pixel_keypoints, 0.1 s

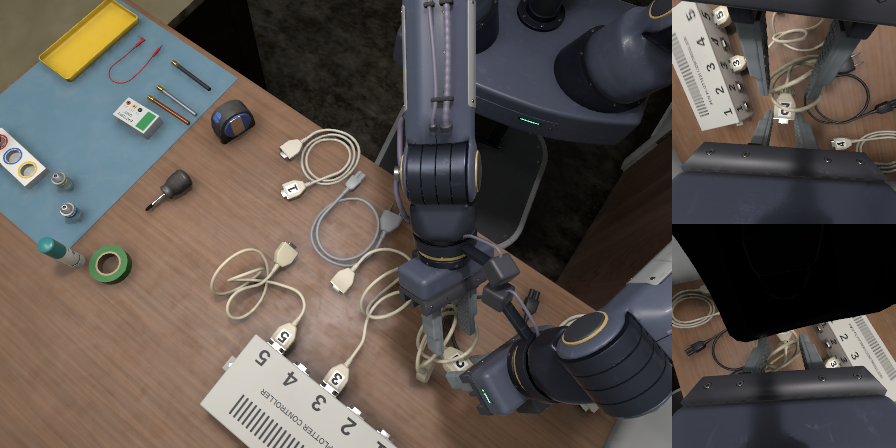R 146 139 604, 17 87 47, -83 38 -41, 43. L 167 188 605, -31 32 90, 83 -38 42, 30. Camera 771, 0 -34 -94

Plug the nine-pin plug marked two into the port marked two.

R607541497632641499593678495 L693712500640707497618731503
